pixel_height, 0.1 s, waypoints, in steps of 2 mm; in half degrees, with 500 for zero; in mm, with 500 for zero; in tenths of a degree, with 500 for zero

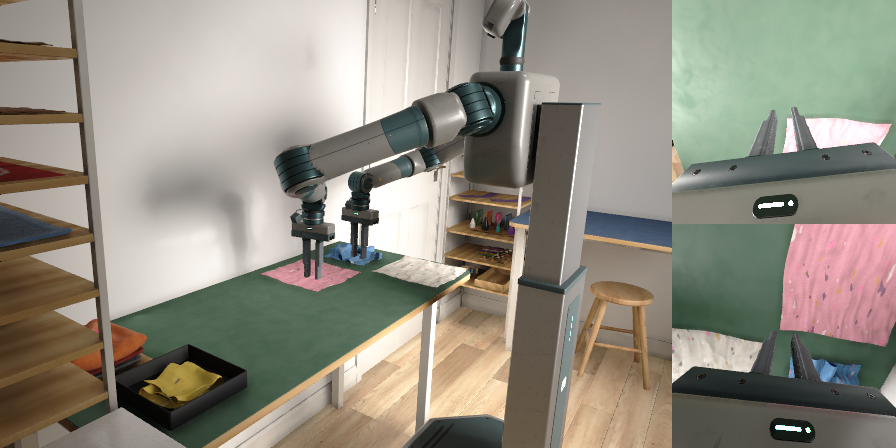R 94 545 1785, 1 100 1, -80 0 60, 27. L -61 541 1550, 0 100 0, -90 0 44, 27. Base. Camera 1396, 1 24 97, 100 -2 0

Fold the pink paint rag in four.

R355259417500500501500 L318274418500519501500 B500499500
